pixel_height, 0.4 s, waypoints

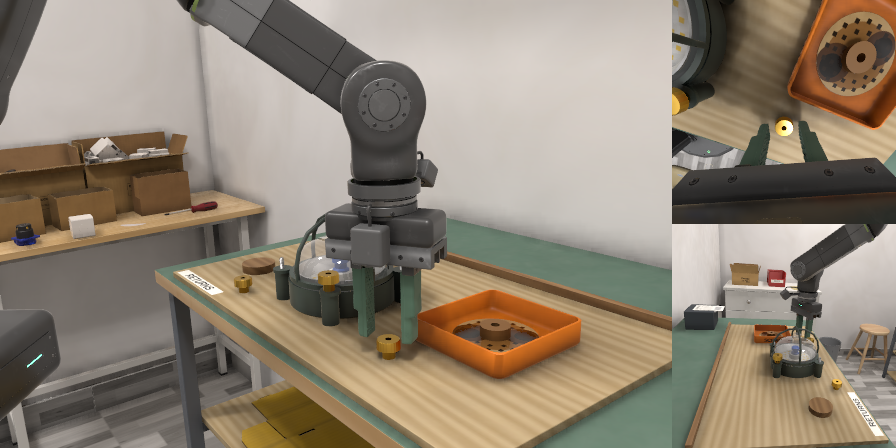R 40 255 583, 0 100 0, 88 0 -47, 36. Camera 298, -1 24 97, 100 5 0

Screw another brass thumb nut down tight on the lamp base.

R387331036
